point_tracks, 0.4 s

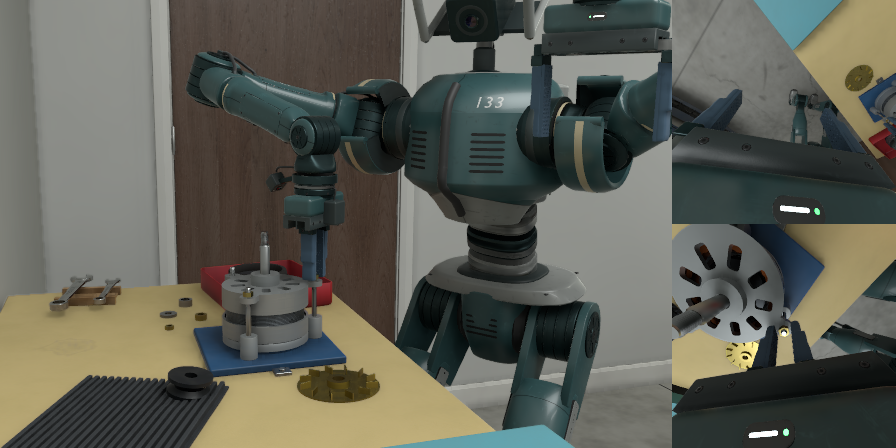R -34 73 1143, -1 99 16, 46 -14 88, 20. L 266 -98 743, -1 99 17, -78 -11 61, 110. Base. Camera 381, 1 -99 -17
0: (313.7, 193.3, 1.124)
1: (306.7, 272.2, 1.126)
2: (319.1, 267.2, 1.161)
10: (605.4, 3.5, 0.723)
11: (536.4, 124.4, 0.782)
12: (665.3, 128.0, 0.703)
base: (0.000, 0.000, 0.000)

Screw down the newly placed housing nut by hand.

0: (313.4, 193.2, 1.124)
1: (315.3, 272.4, 1.124)
2: (310.6, 266.8, 1.163)
